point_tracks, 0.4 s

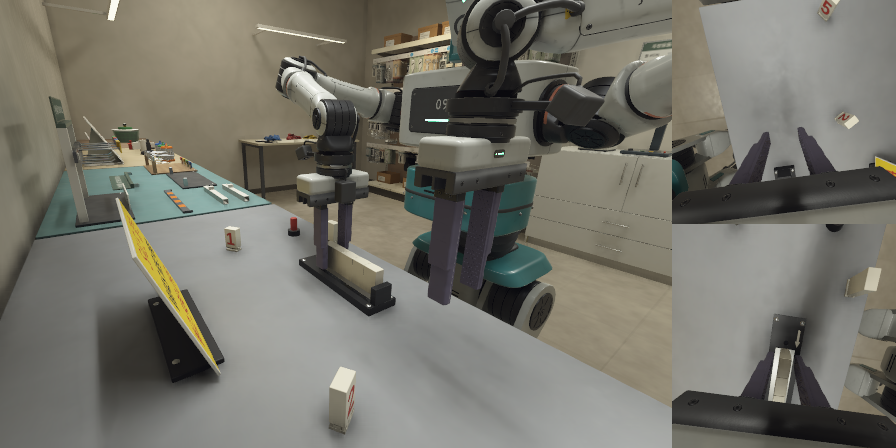R -7 67 630, -2 95 32, 81 -17 56, 38. L 141 69 379, -2 95 32, -81 17 -56, 51. Base. Camera 303, 2 -95 -32
0: (332.6, 197.5, 0.591)
1: (319.0, 261.0, 0.614)
2: (343.3, 254.1, 0.646)
10: (470.9, 180.8, 0.341)
11: (436.1, 291.0, 0.359)
12: (472.8, 274.6, 0.399)
base: (0.000, 0.000, 0.000)

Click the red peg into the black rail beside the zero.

0: (331.3, 170.3, 0.583)
1: (317.6, 235.7, 0.605)
2: (342.2, 230.0, 0.638)
10: (470.7, 180.8, 0.341)
11: (435.8, 291.0, 0.359)
12: (472.6, 274.6, 0.398)
